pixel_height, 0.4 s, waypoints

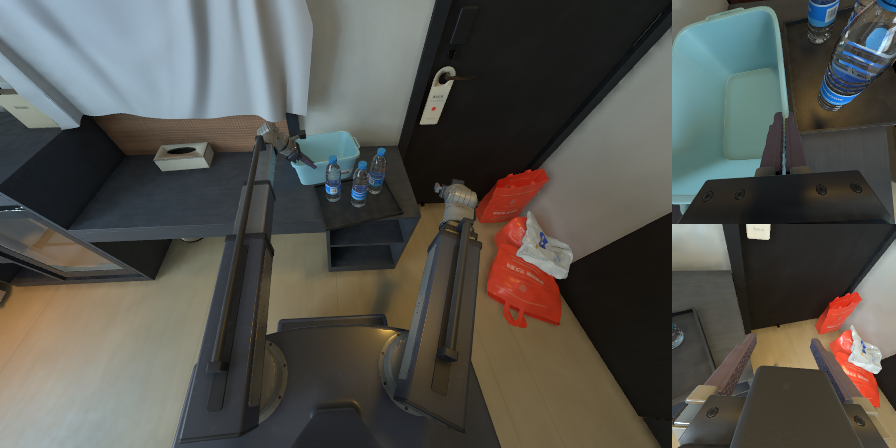R 415 584 580, 34 56 76, 93 -10 -34, 80. L -97 638 767, 58 78 23, 24 10 -97, 3. Camera 762, 0 81 58, 100 0 0

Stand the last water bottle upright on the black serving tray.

R449187177500500500500 L313159124500513500497
